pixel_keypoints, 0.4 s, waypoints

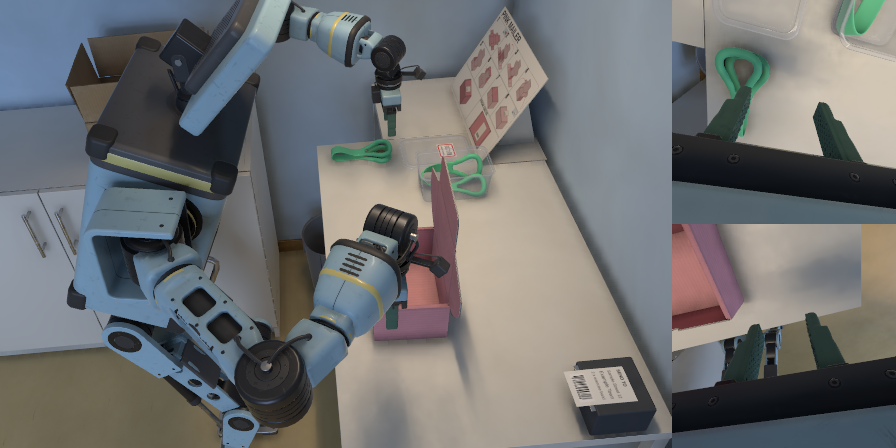R 99 159 1197, 6 72 69, 3 69 -72, 44. L 144 -269 1762, 7 73 68, 8 68 -73, 66. Base. Camera 1172, -5 -73 -69

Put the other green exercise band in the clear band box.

R553562500 L514285529518355528514329527 B500500500
